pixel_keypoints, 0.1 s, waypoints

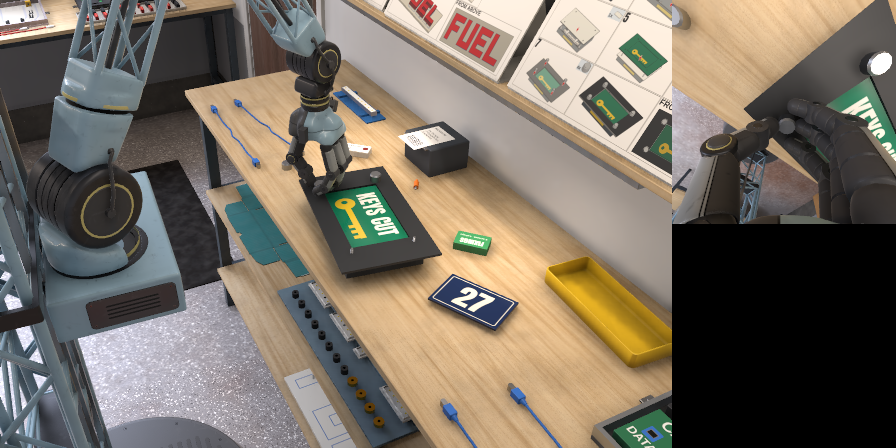R -39 -97 1522, 2 82 57, 90 23 -36, 20, tips 0 -19 174, 30 13 175, 0 25 179, -30 12 176. Camera 869, -2 -82 -57

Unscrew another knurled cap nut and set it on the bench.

R480360499476433495488433504t500511496i500500500m500487496r500500500
